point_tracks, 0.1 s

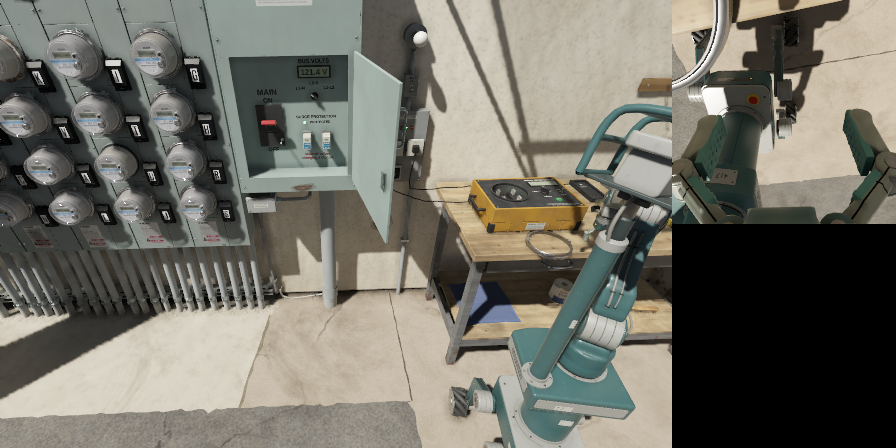R 1054 70 1437, 1 81 58, 99 5 -9, 70. Base. Camera 995, -1 -81 -58
0: (606.8, 215.9, 1.366)
1: (582.1, 239.5, 1.441)
2: (605.5, 240.8, 1.433)
base: (0.000, 0.000, 0.000)

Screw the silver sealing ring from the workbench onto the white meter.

0: (605.9, 213.7, 1.379)
1: (581.2, 237.6, 1.448)
2: (602.0, 237.1, 1.454)
